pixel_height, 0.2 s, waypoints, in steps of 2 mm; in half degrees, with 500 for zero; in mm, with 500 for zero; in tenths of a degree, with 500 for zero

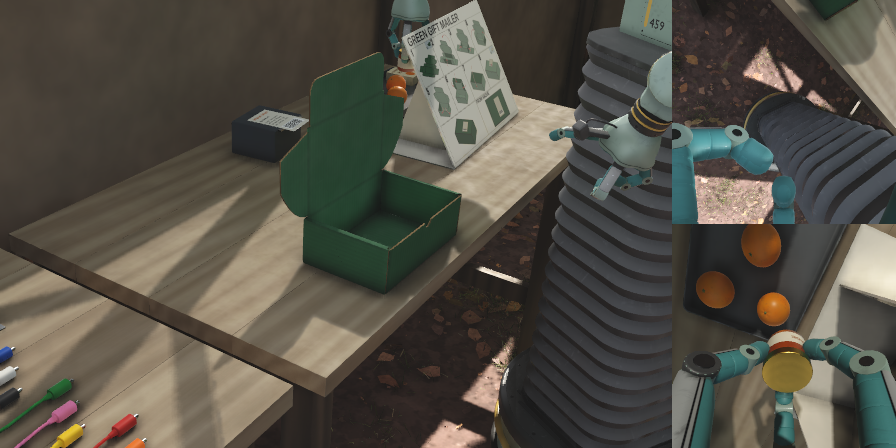R 200 612 2012, 0 100 1, 76 1 -66, 35, tips 0 -23 146, 24 14 146, -23 14 146. L 446 587 1234, -24 91 33, -54 -41 73, 84, tips 0 112 126, 16 -9 108, -16 -10 108. Base. Camera 1539, 2 48 88, 100 -5 0

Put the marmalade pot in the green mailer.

R395056469500477500485t500509497i489493496m510494496 L594189476500500500501t500501501i500500500m500500500 B500500500
